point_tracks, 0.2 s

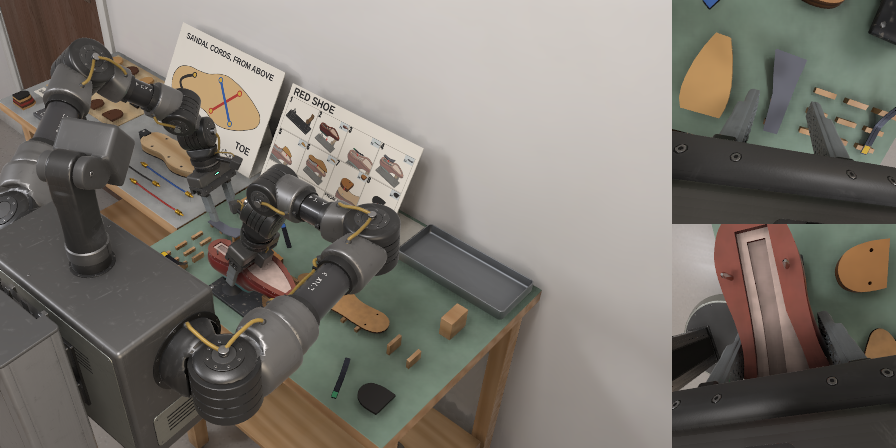R -200 101 1678, -28 57 77, 64 -49 59, 71. L -275 -33 1867, 22 84 49, -60 51 -62, 52. Camera 2063, 1 -76 -65
0: (254.2, 238.7, 1.585)
1: (228.6, 280.1, 1.651)
2: (258.1, 258.4, 1.705)
10: (207.4, 166.0, 1.808)
11: (211.9, 216.9, 1.845)
12: (232.3, 201.9, 1.890)

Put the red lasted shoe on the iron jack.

0: (254.1, 239.3, 1.585)
1: (225.4, 282.9, 1.646)
2: (260.8, 256.9, 1.710)
10: (207.4, 166.0, 1.808)
11: (212.0, 216.9, 1.845)
12: (232.4, 201.9, 1.889)
